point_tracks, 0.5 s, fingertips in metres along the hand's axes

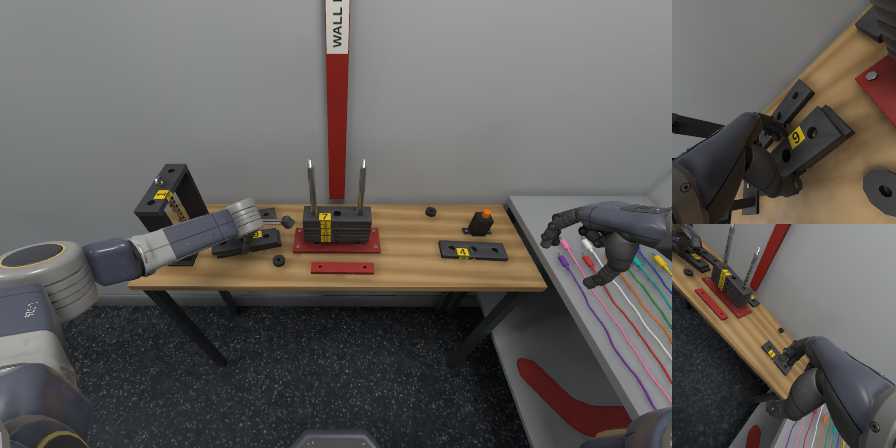R 368 56 449, -1 67 74, -26 -72 65, 63, tips 15 8 124, 24 85 125, 6 86 125, -10 40 66, -22 39 60. L -258 43 812, -27 67 69, 21 74 -63, 68, tips 15 -6 124, 24 -88 126, 6 -88 125, -10 -40 66, -21 -40 59. Base. Head 0 48. Camera 1421, 0 -67 -74
0: (628.7, 203.2, 0.360)
1: (592.2, 280.9, 0.422)
2: (550.2, 238.5, 0.475)
3 thumb: (0.015, 0.008, 0.124)
4 index: (0.024, 0.085, 0.125)
5 middle: (0.006, 0.086, 0.125)
6 ring: (-0.010, 0.040, 0.066)
7 little: (-0.022, 0.039, 0.060)
10: (246.7, 208.3, 0.729)
11: (244.3, 250.5, 0.785)
12: (243.9, 226.5, 0.840)
13 thumb: (0.015, -0.006, 0.124)
14 index: (0.024, -0.088, 0.126)
15 middle: (0.006, -0.088, 0.125)
16 ring: (-0.010, -0.040, 0.066)
17 little: (-0.021, -0.040, 0.059)
base: (0.000, 0.000, 0.000)
head: (0.000, 0.832)

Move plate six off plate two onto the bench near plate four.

0: (628.8, 203.2, 0.360)
1: (592.4, 281.0, 0.422)
2: (550.2, 238.4, 0.476)
3 thumb: (0.015, 0.007, 0.125)
4 index: (0.024, 0.086, 0.125)
7 little: (-0.022, 0.039, 0.059)
10: (246.7, 208.8, 0.731)
11: (244.3, 247.3, 0.794)
12: (244.0, 230.0, 0.833)
13 thumb: (0.015, -0.019, 0.124)
14 index: (0.024, -0.076, 0.126)
15 middle: (0.006, -0.075, 0.125)
head: (0.002, 0.832)
